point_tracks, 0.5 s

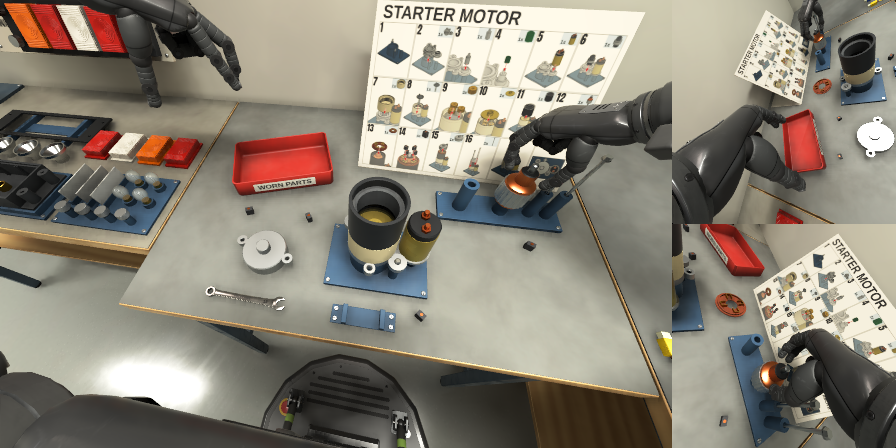R 322 -87 441, 1 52 85, -57 -70 43, 44, tips 15 17 124, 24 76 125, 6 77 125, -10 40 66, -22 39 60. L -197 -190 370, 3 54 84, -91 36 -20, 95, tips 15 8 124, 24 -101 126, 7 -102 125, -10 -40 66, -22 -39 60. Base. Camera 1267, -3 -54 -84
0: (587.1, 105.6, 0.338)
1: (547.0, 182.8, 0.427)
2: (512.5, 159.0, 0.454)
3: (0.015, 0.017, 0.124)
4: (0.024, 0.076, 0.125)
5: (0.006, 0.077, 0.125)
6: (-0.010, 0.040, 0.066)
7: (-0.022, 0.039, 0.060)
10: (137.1, -28.8, 0.270)
11: (150.1, 97.4, 0.358)
12: (234.1, 76.2, 0.382)
13: (0.015, 0.008, 0.124)
14: (0.024, -0.101, 0.126)
15: (0.007, -0.102, 0.125)
16: (-0.010, -0.040, 0.066)
17: (-0.022, -0.039, 0.060)
base: (0.000, 0.000, 0.000)

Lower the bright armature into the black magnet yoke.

0: (582.8, 111.3, 0.344)
1: (542.5, 185.0, 0.434)
2: (511.8, 163.5, 0.459)
3: (0.015, 0.021, 0.124)
4: (0.024, 0.072, 0.125)
5: (0.006, 0.073, 0.125)
10: (136.5, -29.0, 0.269)
11: (149.7, 97.4, 0.358)
12: (233.8, 76.1, 0.382)
14: (0.024, -0.102, 0.126)
17: (-0.021, -0.039, 0.059)
